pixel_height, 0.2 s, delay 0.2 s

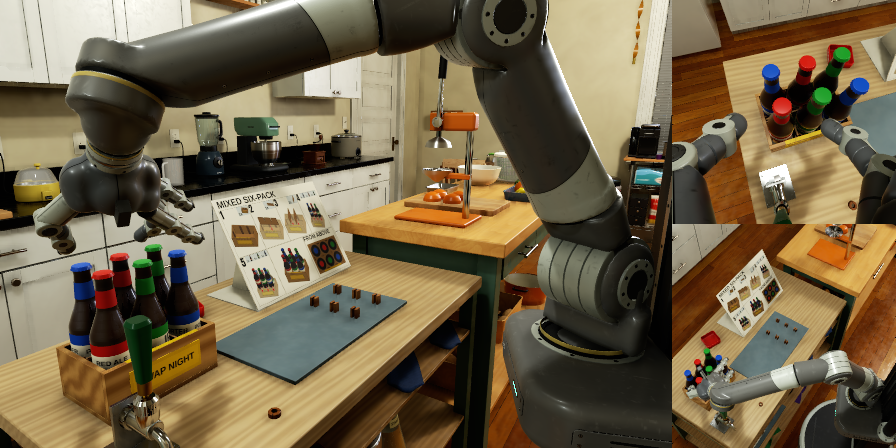R -333 169 649, -42 71 57, 81 0 59, 77, tips 0 -51 176, 30 125 157, 0 49 178, -30 122 159. Base. Camera 475, 0 23 97, 100 1 0

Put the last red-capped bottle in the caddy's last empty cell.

R106208352500501500503t500498500i500500500m500502500r500503497 B500500500
